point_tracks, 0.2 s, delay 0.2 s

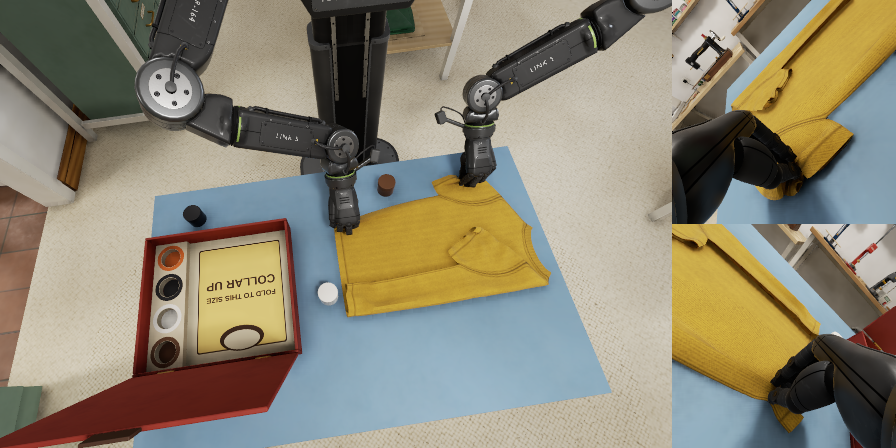R 34 1 780, 4 41 91, 13 90 -41, 0, tips 13 30 105, 19 42 106, 4 43 106, -11 39 102, -23 40 92. L 307 -105 814, 4 42 91, -14 -90 42, 0, tips 14 -31 105, 19 -43 106, 7 -42 106, -11 -38 102, -23 -40 92. Base. Camera 1529, -4 -40 -91
0: (349.7, 198.5, 0.671)
1: (349.1, 219.3, 0.784)
2: (350.4, 227.3, 0.776)
3: (0.013, 0.030, 0.105)
4: (0.019, 0.042, 0.106)
5: (0.004, 0.043, 0.106)
6: (-0.011, 0.039, 0.102)
7: (-0.023, 0.040, 0.092)
10: (480.2, 148.5, 0.705)
11: (461.6, 175.8, 0.818)
12: (464.1, 182.8, 0.810)
13: (0.014, -0.031, 0.105)
14: (0.019, -0.043, 0.106)
15: (0.007, -0.042, 0.106)
16: (-0.011, -0.038, 0.102)
17: (-0.023, -0.040, 0.092)
base: (0.000, 0.000, 0.000)

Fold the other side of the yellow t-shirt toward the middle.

0: (350.5, 201.6, 0.656)
1: (349.3, 218.7, 0.772)
2: (350.7, 226.9, 0.765)
3: (0.017, 0.067, 0.085)
4: (0.015, 0.023, 0.095)
5: (0.004, 0.032, 0.100)
10: (488.3, 146.7, 0.667)
11: (466.8, 171.7, 0.783)
12: (469.1, 179.4, 0.777)
13: (0.017, -0.066, 0.085)
14: (0.015, -0.023, 0.096)
15: (0.004, -0.032, 0.100)
16: (-0.011, -0.039, 0.102)
